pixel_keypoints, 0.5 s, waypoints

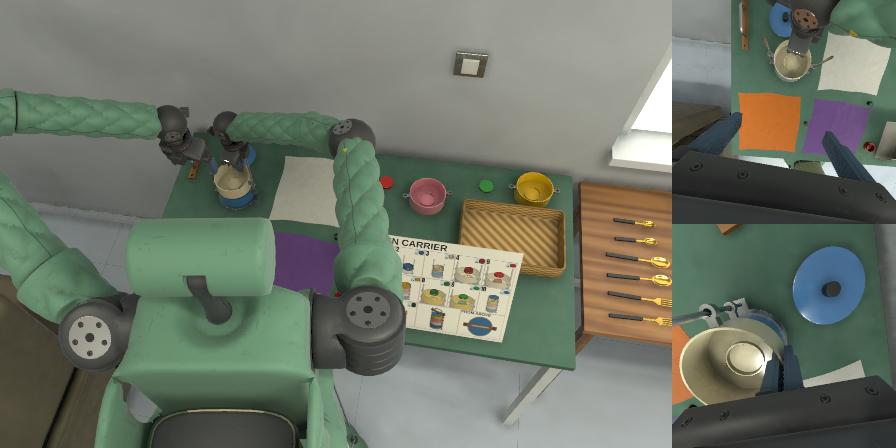R -314 -187 1978, 4 51 86, 35 -82 46, 3. L -390 -164 1659, 9 39 92, 95 23 -19, 110. Base. Camera 1672, -5 -51 -86

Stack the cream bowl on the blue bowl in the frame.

R397381502401424499408407505 L345377500
